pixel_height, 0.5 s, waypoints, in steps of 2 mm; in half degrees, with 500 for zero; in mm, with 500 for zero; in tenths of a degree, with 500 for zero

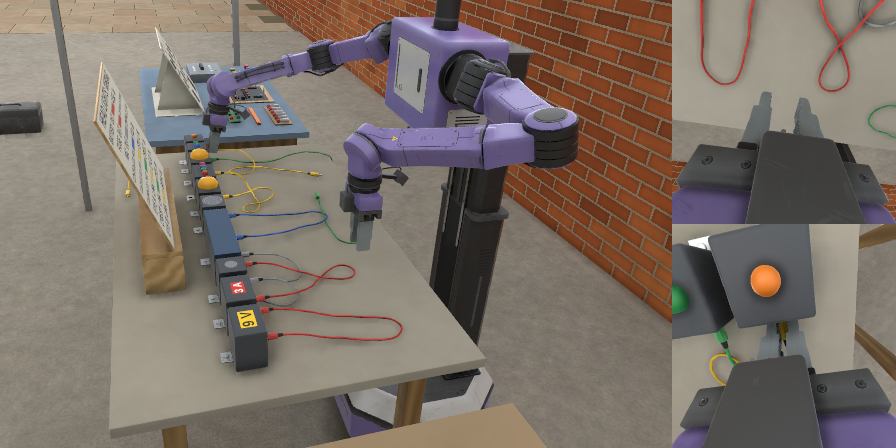R -371 724 1836, -17 98 -6, -31 0 95, 11. L 81 622 1087, 0 100 0, -30 0 95, 30. Base. Camera 1569, 2 47 88, 100 -5 0

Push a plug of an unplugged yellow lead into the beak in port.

R208147423500500500489 L359239474 B500500500
